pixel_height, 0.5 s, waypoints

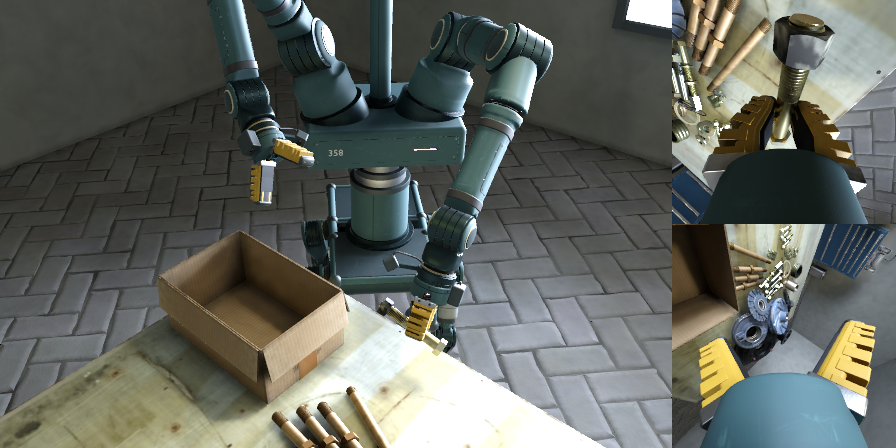R -107 580 965, 38 52 -77, 66 -73 -16, 87. L 127 819 846, -29 90 -31, 32 40 86, 16. Camera 933, -2 57 82, 100 3 0

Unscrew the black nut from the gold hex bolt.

R339220295564535460458 L413319124490471560491
